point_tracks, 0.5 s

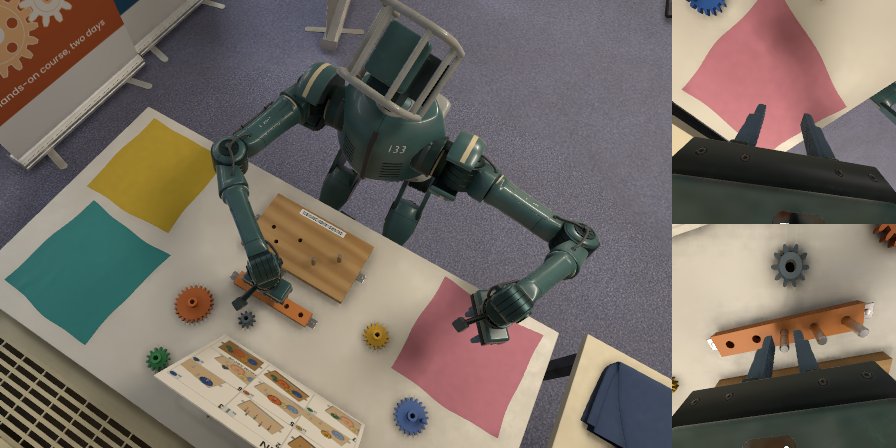R -169 186 1127, -5 43 90, -86 -48 18, 28. L 325 243 1014, -7 43 90, -8 -90 43, 50. Base. Camera 1955, 6 -43 -90
0: (266.3, 279.4, 1.018)
1: (278.1, 298.3, 1.122)
2: (263.0, 289.1, 1.131)
10: (492.7, 313.5, 0.906)
11: (469.3, 311.1, 1.029)
12: (475.8, 340.8, 0.999)
base: (0.000, 0.000, 0.000)

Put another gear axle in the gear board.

0: (266.3, 279.4, 1.019)
1: (273.7, 295.7, 1.125)
2: (267.4, 291.8, 1.128)
